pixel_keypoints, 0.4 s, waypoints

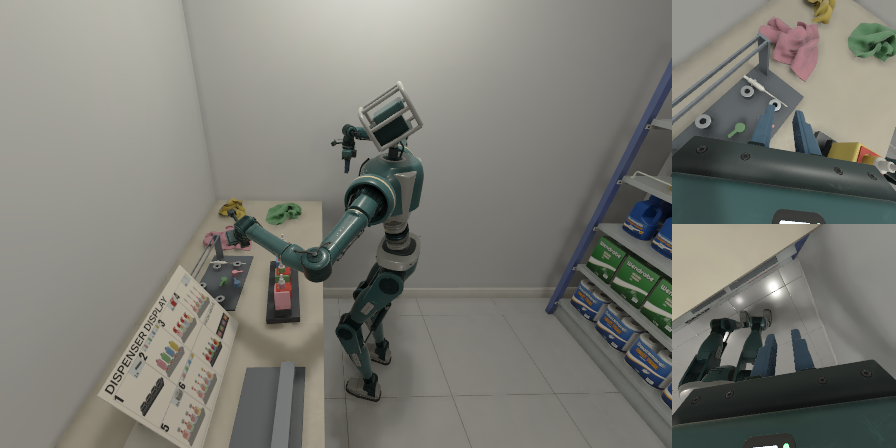R 59 -291 1712, -4 87 50, 21 -48 85, 22. L -381 70 1255, -36 29 89, 87 -23 43, 27. Base. Camera 883, 4 -87 -50

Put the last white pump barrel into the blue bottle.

R511386500 L406507533407530518396524526 B500500500
